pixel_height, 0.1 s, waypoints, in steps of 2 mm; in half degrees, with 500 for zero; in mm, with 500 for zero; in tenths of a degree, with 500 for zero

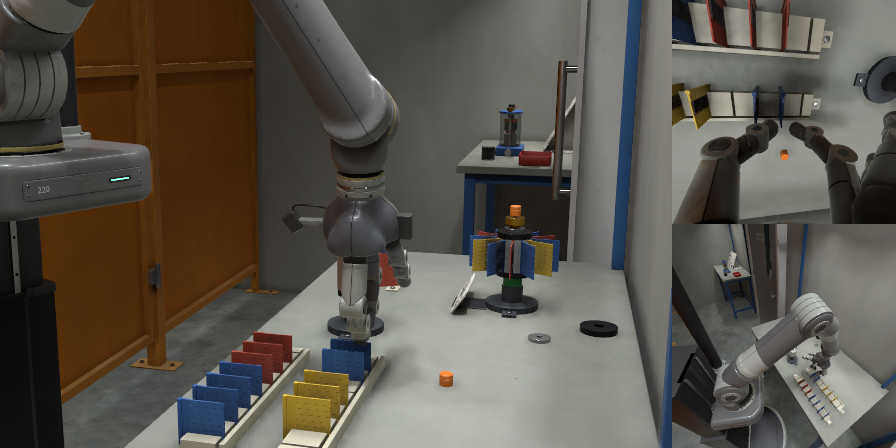R 38 353 1103, 3 99 12, 26 -13 96, 14, tips 0 -20 176, 30 124 157, 0 17 178, -30 125 157. Base. Camera 1296, 0 20 98, 100 0 0

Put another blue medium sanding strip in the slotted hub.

R363327467500500500498t500502500i500499501m500498500r500500500
